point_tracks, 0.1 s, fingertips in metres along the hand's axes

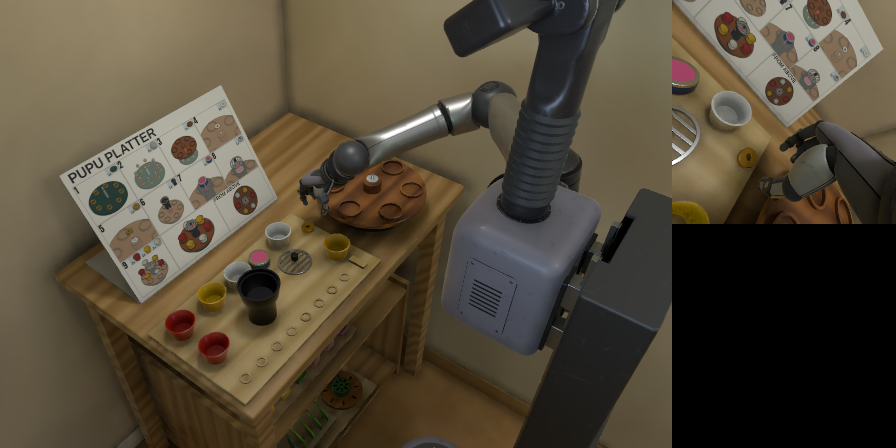R -49 -39 1366, 1 73 68, -74 -45 49, 27, tips 12 12 104, 13 67 105, 5 37 62, -8 34 55. Base. Camera 975, 0 -73 -68
0: (311.4, 163.0, 1.284)
1: (320.8, 210.2, 1.355)
2: (305.6, 201.0, 1.378)
3 thumb: (0.012, 0.012, 0.104)
4 index: (0.013, 0.067, 0.105)
5 middle: (0.005, 0.037, 0.062)
6 ring: (-0.008, 0.034, 0.055)
base: (0.000, 0.000, 0.000)

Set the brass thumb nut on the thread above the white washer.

0: (305.1, 174.7, 1.293)
1: (314.9, 221.2, 1.363)
2: (299.4, 211.7, 1.386)
3 thumb: (0.013, 0.011, 0.104)
6 ring: (-0.008, 0.034, 0.056)
